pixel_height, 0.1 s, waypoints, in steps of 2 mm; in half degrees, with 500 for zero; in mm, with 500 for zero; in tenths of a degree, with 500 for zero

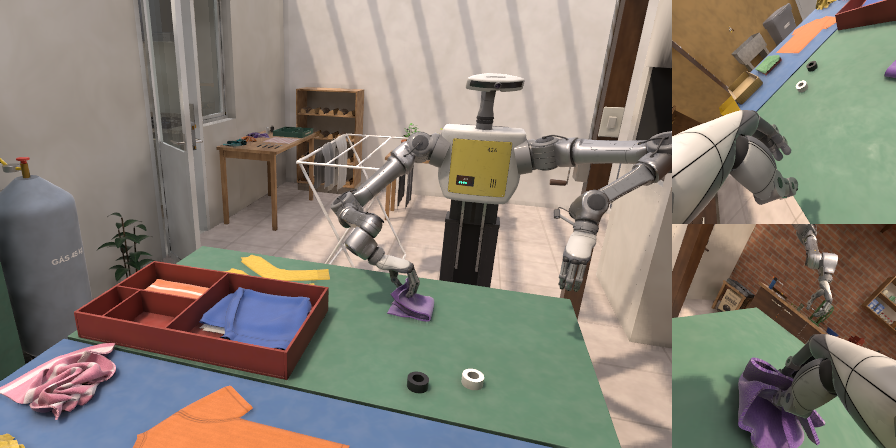R 252 735 1389, 31 95 -9, 91 -32 -25, 4, tips 17 38 135, 26 58 136, 6 60 136, -11 53 132. L 685 612 1235, 5 100 7, 53 -9 84, 34, tips 14 -26 134, 25 -76 135, 7 -76 135, -12 -77 132. Base. Camera 1595, 1 34 94, 100 -2 0

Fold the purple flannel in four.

R407289431500500499496t505536483i494477490m500489494r500499499 L566280491501500500499t500499500i500500500m500501500r500501500 B500500500
